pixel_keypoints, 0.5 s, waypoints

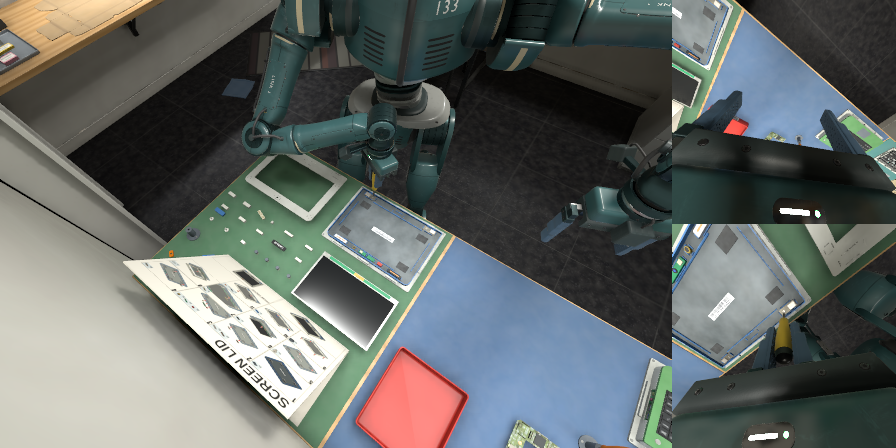R 109 -122 856, 4 47 88, -43 -79 44, 19. L 434 29 543, 4 47 88, 97 18 -15, 110. Base. Camera 802, -4 -47 -88

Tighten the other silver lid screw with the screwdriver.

R542386497542432506535431489 L801470499
